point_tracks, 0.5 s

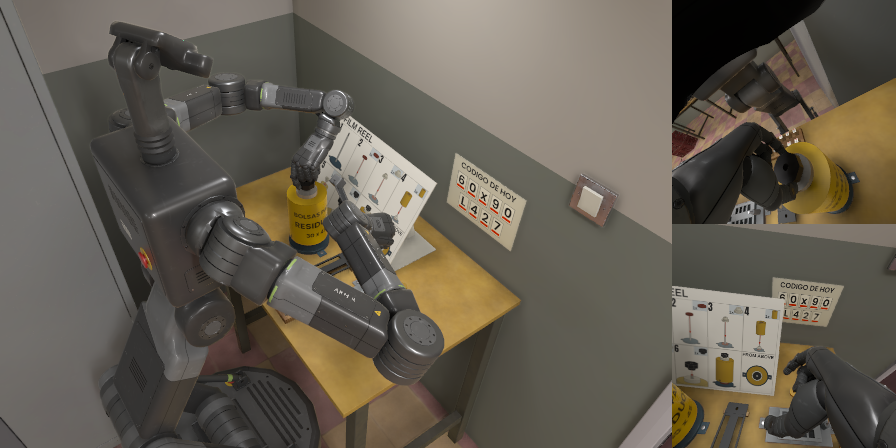R 79 25 1285, -17 33 93, 94 -22 25, 44, tips 15 7 125, 15 87 126, 7 43 74, -10 40 66, -21 39 59. L -79 -115 1423, -1 74 67, 70 -47 53, 24, tips 13 -20 124, 16 -73 126, 6 -45 63, -11 -43 56, -22 -41 51. Base. Camera 1097, 0 -74 -67
0: (380.1, 216.5, 1.173)
1: (355.4, 236.3, 1.276)
2: (379.7, 230.5, 1.293)
3: (0.015, 0.007, 0.125)
4: (0.015, 0.087, 0.126)
5: (0.007, 0.043, 0.074)
6: (-0.010, 0.040, 0.066)
7: (-0.021, 0.039, 0.059)
10: (304.2, 142.6, 1.342)
11: (311.4, 176.6, 1.435)
12: (299.5, 183.7, 1.411)
13: (0.013, -0.020, 0.124)
14: (0.016, -0.073, 0.126)
15: (0.006, -0.045, 0.063)
16: (-0.011, -0.043, 0.056)
17: (-0.022, -0.041, 0.051)
base: (0.000, 0.000, 0.000)

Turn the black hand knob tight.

0: (380.1, 216.5, 1.173)
1: (355.3, 236.3, 1.277)
2: (379.8, 230.5, 1.293)
6: (-0.010, 0.040, 0.065)
10: (303.3, 142.7, 1.342)
11: (308.9, 174.8, 1.440)
12: (301.1, 185.3, 1.406)
13: (0.014, -0.017, 0.124)
14: (0.014, -0.078, 0.126)
